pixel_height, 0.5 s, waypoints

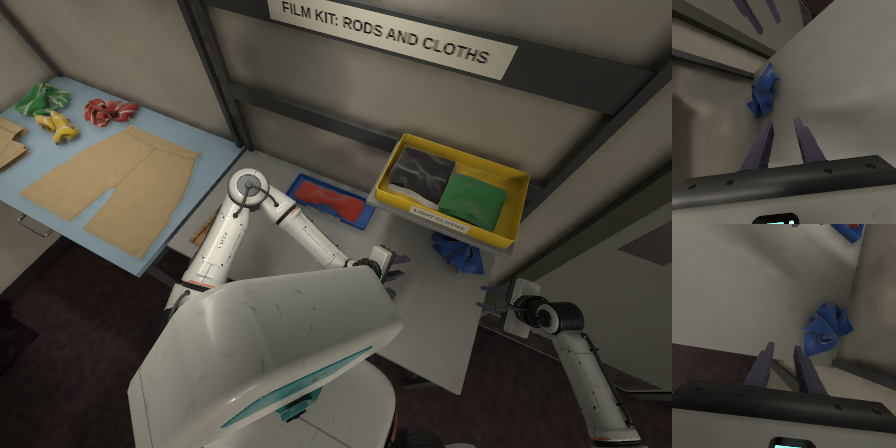R 416 858 245, -10 90 42, 32 -37 87, 36. L 191 854 338, 65 67 36, -32 67 -67, 39. Base. Camera 973, -1 87 49, 100 1 0

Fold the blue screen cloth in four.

R487284091486484502500 L401265119 B500500500
